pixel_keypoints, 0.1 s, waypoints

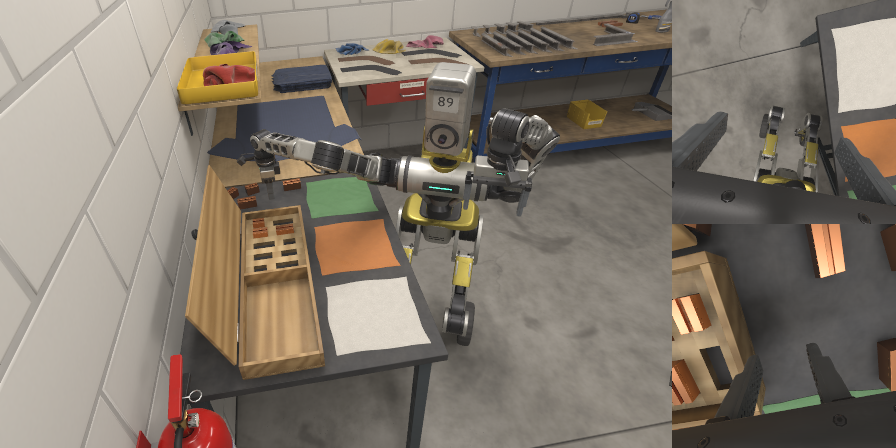R -238 -117 1581, 5 79 62, -18 -60 78, 46. L 372 -41 1028, 5 78 62, -96 -14 25, 110. Base. Camera 1793, -5 -78 -62

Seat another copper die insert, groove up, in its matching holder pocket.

R436395529442444528441431527 L664407500 B500500500
